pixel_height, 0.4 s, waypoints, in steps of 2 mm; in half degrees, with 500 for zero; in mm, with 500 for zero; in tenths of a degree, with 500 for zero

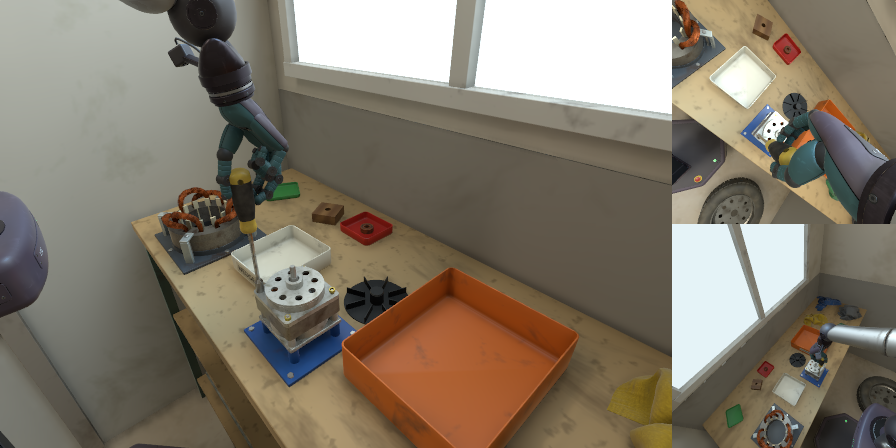R -153 243 508, -29 89 -37, 64 46 61, 32, tips 16 23 124, 24 68 125, 6 72 125, -10 42 56, -22 42 51. Base. Camera 1360, -3 51 86, 100 5 0

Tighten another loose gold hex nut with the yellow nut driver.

R241192559499629501485t500516496i499494498m500489497r500500500l500500500 B500500500
